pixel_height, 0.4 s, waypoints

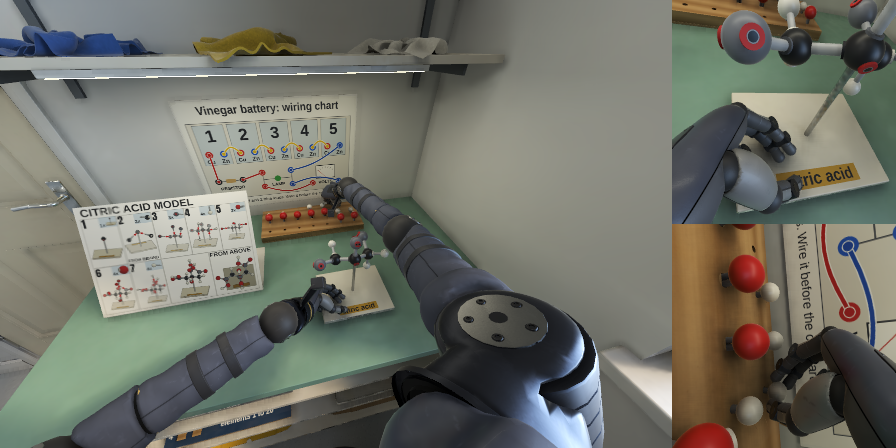R -6 532 824, 25 82 52, -84 -9 54, 16, tips 15 30 124, 24 61 126, 6 61 125, -10 40 63, -21 40 58. L 14 548 346, 74 67 11, 27 -15 -95, 21, tips 15 -29 124, 24 -65 125, 6 -65 125, -10 -40 66, -21 -39 60. Base. Head -42 38. Camera 583, 0 62 79, 100 0 0

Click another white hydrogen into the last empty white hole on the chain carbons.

R334202048500500500484t501506499i500497499m500497499r500501497l500501497 L339307016496499502509t500500500i500501500m496484506r500500500l500500500 B500500500 E500500
